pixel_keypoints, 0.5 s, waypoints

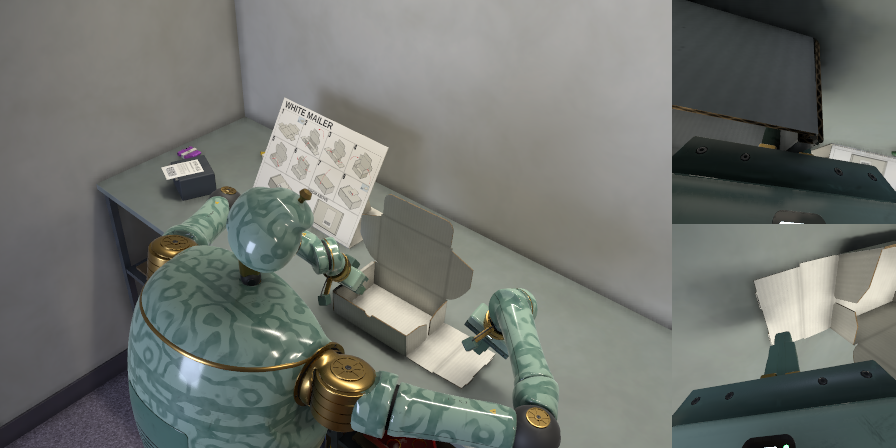R 317 272 1557, -14 52 84, -74 -62 26, 0. L 56 163 1803, 40 43 81, -73 -38 56, 10. Base. Camera 2053, -1 -80 -60

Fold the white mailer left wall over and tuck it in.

R672695515652724516643711515 L498567504516592500523596502 B500500500
